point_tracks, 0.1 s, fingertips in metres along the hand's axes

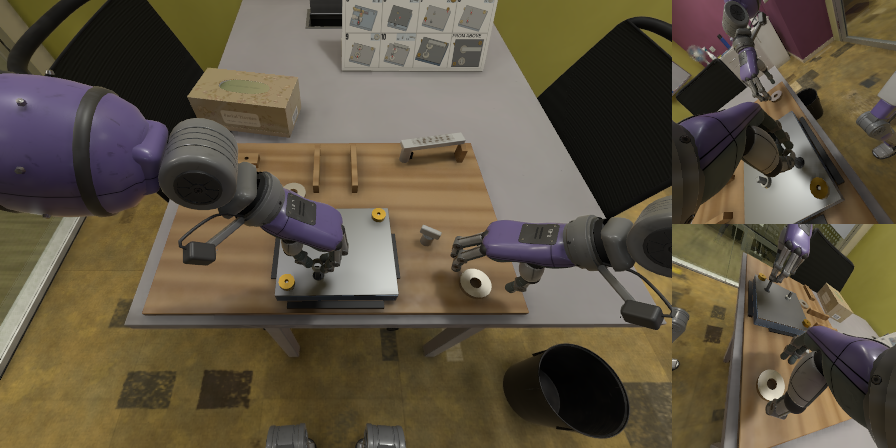R 240 80 480, 0 53 85, -86 -43 26, 70, tips 15 5 124, 24 89 126, 7 89 125, -10 40 66. L -29 57 454, 0 53 85, -100 0 0, 9, tips 15 -34 124, 24 -59 126, 6 -58 125, -10 -43 56. Base. Head 0 58. Camera 1246, 0 -53 -85
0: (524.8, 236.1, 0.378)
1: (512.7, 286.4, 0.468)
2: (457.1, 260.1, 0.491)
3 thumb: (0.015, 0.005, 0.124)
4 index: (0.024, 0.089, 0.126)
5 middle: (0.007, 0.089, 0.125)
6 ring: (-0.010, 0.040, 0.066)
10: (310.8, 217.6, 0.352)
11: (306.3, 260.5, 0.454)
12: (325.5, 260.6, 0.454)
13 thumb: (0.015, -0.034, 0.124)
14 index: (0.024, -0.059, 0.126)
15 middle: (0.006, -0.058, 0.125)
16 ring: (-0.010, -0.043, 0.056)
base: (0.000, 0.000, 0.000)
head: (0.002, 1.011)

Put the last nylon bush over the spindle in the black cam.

0: (524.7, 236.1, 0.378)
1: (512.7, 286.5, 0.468)
2: (456.9, 260.1, 0.491)
4 index: (0.024, 0.090, 0.126)
5 middle: (0.006, 0.089, 0.125)
10: (307.7, 217.4, 0.353)
11: (308.2, 261.0, 0.455)
12: (321.4, 260.8, 0.454)
13 thumb: (0.017, -0.048, 0.120)
14 index: (0.022, -0.051, 0.124)
15 middle: (0.006, -0.051, 0.123)
base: (0.000, 0.000, -0.001)
